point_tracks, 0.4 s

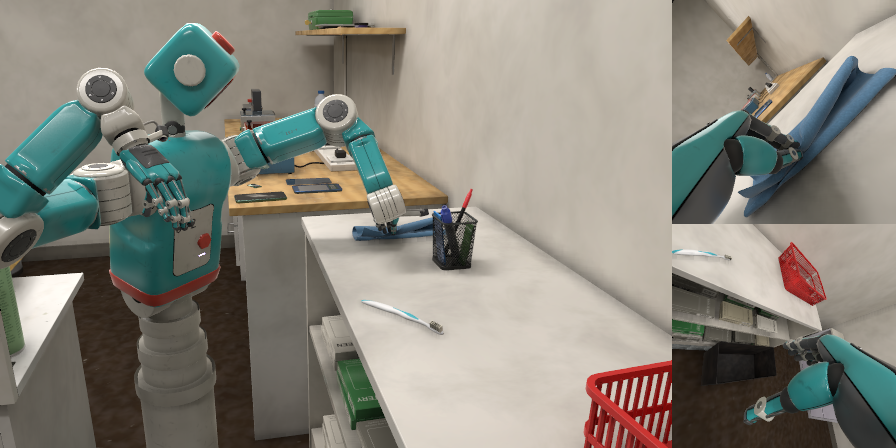R -215 -10 713, 0 95 32, 83 18 -53, 63, tips 10 -8 81, 14 69 82, 3 70 83, -8 70 80, -19 69 68. L 121 10 1198, 18 72 67, 9 67 -74, 0, tips 9 -25 83, 14 -32 82, 3 -30 84, -8 -28 81, -17 -30 72. Camera 409, 0 -95 -32
0: (155.8, 119.7, 0.675)
1: (144.0, 209.7, 0.735)
2: (188.1, 220.9, 0.691)
3: (0.010, -0.008, 0.081)
4: (0.014, 0.069, 0.082)
5: (0.003, 0.070, 0.083)
6: (-0.008, 0.070, 0.080)
7: (-0.019, 0.069, 0.068)
10: (385.1, 184.7, 1.117)
11: (392.8, 230.8, 1.191)
12: (391.2, 224.5, 1.205)
13: (0.009, -0.025, 0.083)
14: (0.014, -0.032, 0.082)
15: (0.003, -0.030, 0.084)
16: (-0.008, -0.028, 0.081)
17: (-0.017, -0.030, 0.072)

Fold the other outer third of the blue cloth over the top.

0: (155.8, 119.7, 0.675)
1: (143.9, 209.6, 0.735)
2: (188.1, 220.9, 0.691)
10: (387.7, 185.5, 1.120)
11: (391.9, 231.5, 1.195)
12: (391.3, 224.9, 1.210)
13: (0.012, -0.050, 0.070)
14: (0.013, -0.019, 0.076)
15: (0.003, -0.022, 0.079)
16: (-0.008, -0.029, 0.080)
